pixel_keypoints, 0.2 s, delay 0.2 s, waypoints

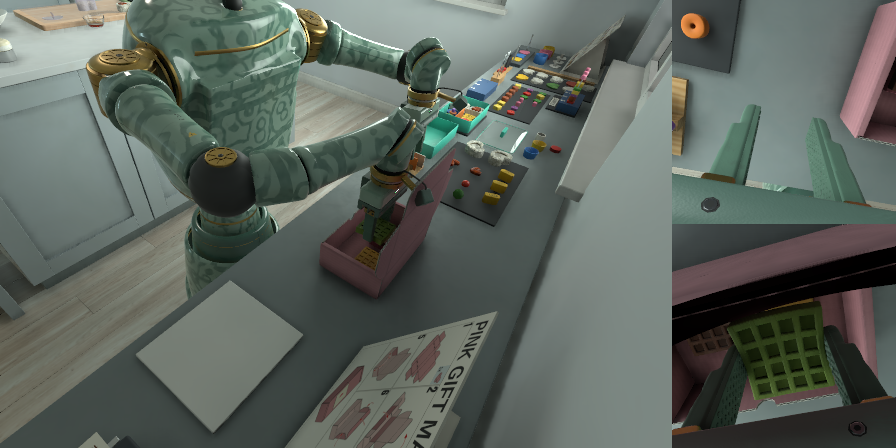R 85 6 737, -8 73 68, -60 51 -62, 56. L 194 -182 888, -1 78 63, -58 51 -64, 35. Base. Camera 1389, 8 -73 -67

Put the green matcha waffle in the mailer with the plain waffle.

R549446518548501513530527519 L584318500 B500500500
